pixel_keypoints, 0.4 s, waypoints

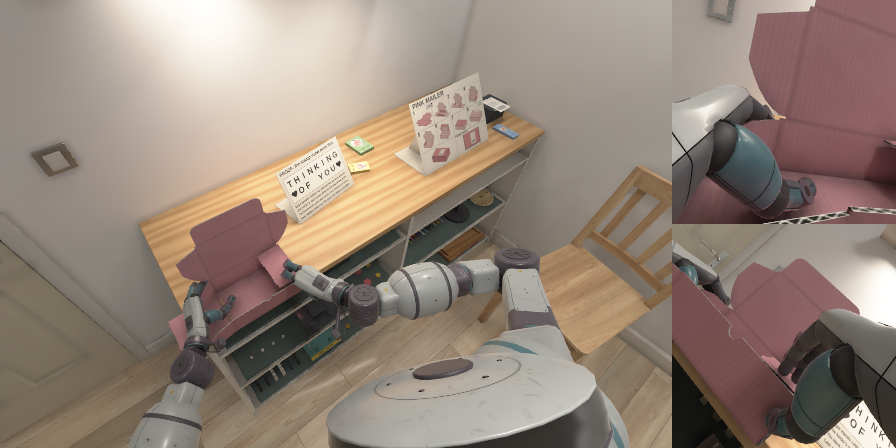R -120 170 1074, -44 7 89, -71 -63 -30, 45, tips 22 27 153, 29 92 154, 6 92 154. L -361 221 1100, 32 -26 91, 69 72 -4, 57, tips 39 -26 152, 29 -102 154, 6 -103 154. Base. Camera 1839, -1 -66 -75

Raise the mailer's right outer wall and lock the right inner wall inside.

R474585504467589502453573505t499502500i500497500m500498500 L360634510395623510376591509t482515501i501503500m500500500 B500500500
